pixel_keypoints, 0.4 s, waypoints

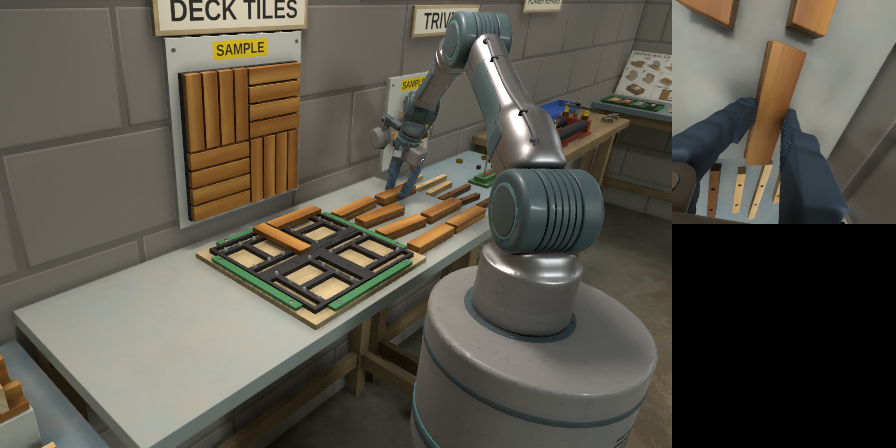R 161 -108 1522, -24 79 57, -71 -54 45, 34. Base. Camera 582, 5 -90 -43

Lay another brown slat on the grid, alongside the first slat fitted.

R567384497560444498548432496 B500500500
